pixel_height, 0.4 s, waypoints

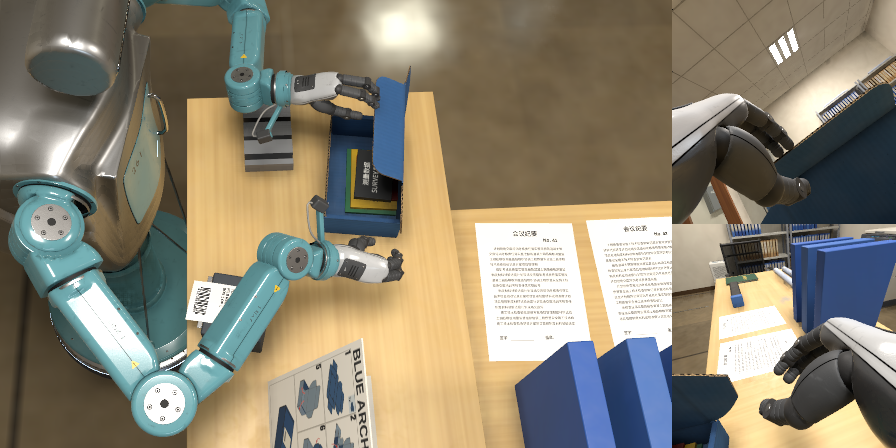R 161 1260 521, 38 71 59, 84 1 -54, 30, tips 15 24 124, 21 69 125, 4 70 125. L 130 1219 784, 87 49 -8, -49 87 -1, 38, tips 15 -20 125, 21 -72 126, 4 -73 125. Base. Camera 1453, 6 91 41, 100 -6 0

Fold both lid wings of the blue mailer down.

R381248193500500500499t500500500 L368074219483505551499t500500500i500501500m500500500 B500500500
